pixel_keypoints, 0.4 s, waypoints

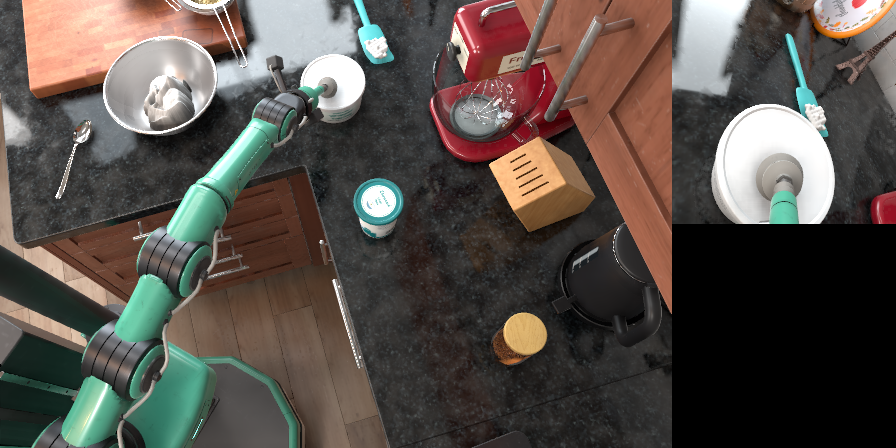R -10 -304 1310, 36 -43 82, 80 -32 -52, 40. Camera 1184, -5 -36 -93

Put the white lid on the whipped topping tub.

R473323519483309517505291517
